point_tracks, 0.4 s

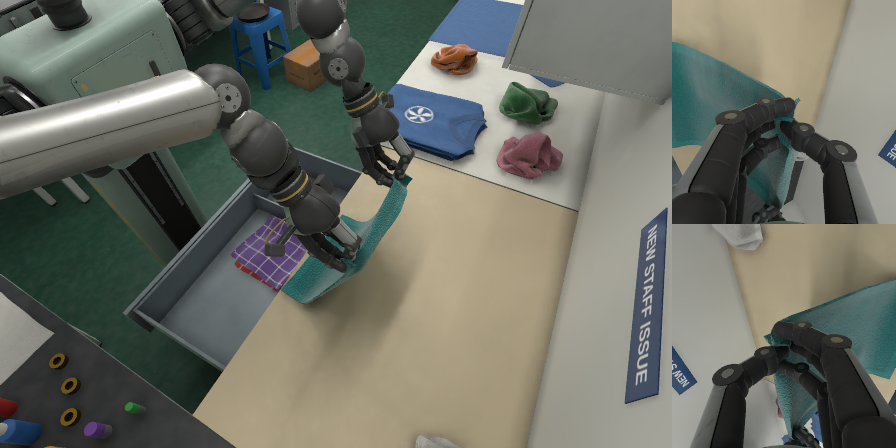R 19 53 604, 52 67 53, -69 -3 72, 1, tips 0 -5 143, 23 -1 143, 0 14 148, -23 -2 142. L 119 -98 708, 47 72 51, 74 0 -67, 2, tips 0 5 142, 23 1 142, 0 -14 147, -23 -4 144. Base. Camera 1592, -4 -59 -81
0: (305.7, 204.9, 0.540)
1: (350.5, 254.7, 0.597)
2: (341.6, 253.6, 0.612)
3: (0.000, -0.005, 0.143)
4: (0.023, -0.001, 0.143)
5: (0.000, 0.014, 0.148)
6: (-0.023, -0.002, 0.142)
10: (370.1, 120.7, 0.647)
11: (400.1, 172.9, 0.701)
12: (390.8, 173.9, 0.716)
13: (0.000, 0.005, 0.142)
14: (0.023, 0.001, 0.142)
15: (0.000, -0.014, 0.147)
16: (-0.023, -0.004, 0.144)
base: (0.000, 0.000, 0.000)

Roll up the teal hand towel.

0: (308.7, 193.8, 0.512)
1: (360.3, 246.9, 0.560)
2: (351.6, 246.8, 0.575)
3: (0.000, 0.012, 0.132)
4: (0.023, -0.004, 0.141)
5: (0.000, -0.006, 0.141)
6: (-0.023, -0.003, 0.141)
10: (375.2, 108.2, 0.619)
11: (411.2, 161.9, 0.665)
12: (402.4, 163.9, 0.680)
13: (0.000, -0.010, 0.133)
14: (0.023, 0.003, 0.141)
15: (0.000, 0.003, 0.141)
16: (-0.023, 0.002, 0.141)
